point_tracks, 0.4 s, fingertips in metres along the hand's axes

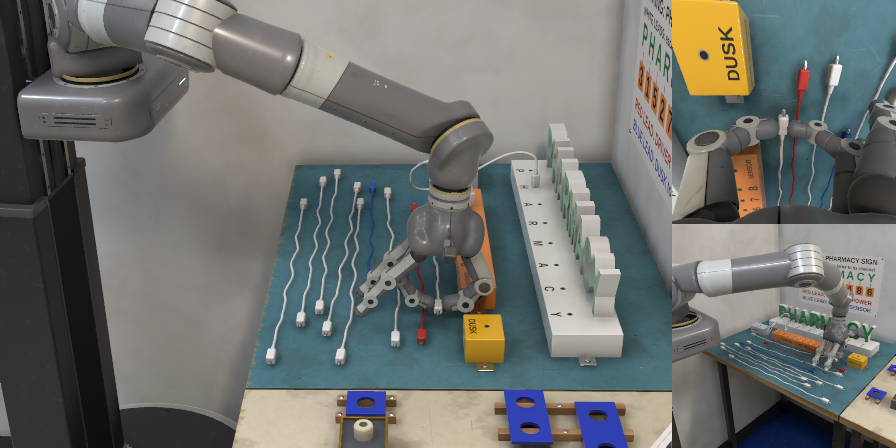R 153 127 1640, -5 90 44, -100 -8 5, 9, tips 0 -18 157, 30 113 166, 0 14 160, -30 113 166. Base. Camera 1660, -3 -90 -44
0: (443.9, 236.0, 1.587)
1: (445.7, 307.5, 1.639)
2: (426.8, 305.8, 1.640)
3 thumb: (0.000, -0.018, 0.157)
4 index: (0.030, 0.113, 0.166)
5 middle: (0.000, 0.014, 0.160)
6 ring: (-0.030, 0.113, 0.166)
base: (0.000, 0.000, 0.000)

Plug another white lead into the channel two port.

0: (465.3, 222.9, 1.525)
1: (463.2, 297.2, 1.578)
2: (449.4, 296.1, 1.578)
3 thumb: (0.000, -0.015, 0.156)
4 index: (0.030, 0.100, 0.174)
5 middle: (0.000, 0.008, 0.157)
6 ring: (-0.030, 0.100, 0.174)
